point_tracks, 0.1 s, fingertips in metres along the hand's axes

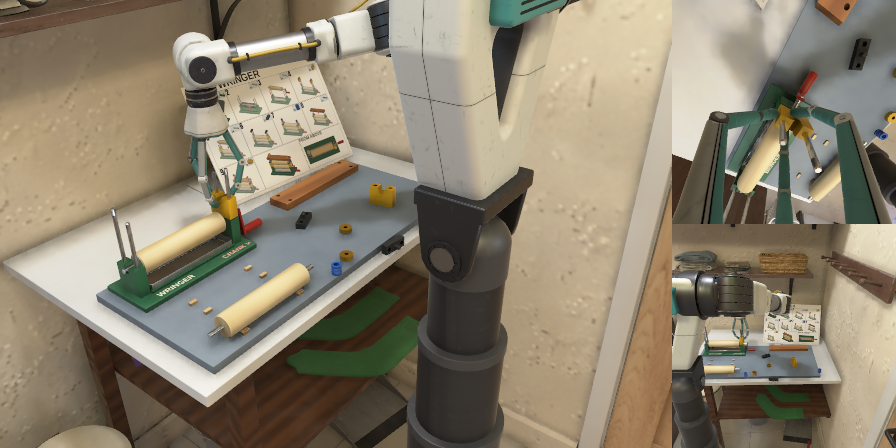R -241 -51 1292, 5 87 48, 78 27 -57, 21, tips 0 -16 198, 15 9 199, -15 9 199. Base. Camera 706, -3 -87 -49
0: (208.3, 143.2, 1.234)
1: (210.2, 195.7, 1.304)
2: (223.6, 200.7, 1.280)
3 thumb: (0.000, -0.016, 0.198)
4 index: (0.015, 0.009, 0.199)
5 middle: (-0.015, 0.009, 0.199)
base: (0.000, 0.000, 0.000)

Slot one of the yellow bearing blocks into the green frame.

0: (208.7, 144.5, 1.236)
1: (212.9, 197.7, 1.301)
2: (221.4, 200.9, 1.286)
3 thumb: (0.000, -0.010, 0.197)
4 index: (0.000, 0.004, 0.194)
5 middle: (0.001, 0.004, 0.193)
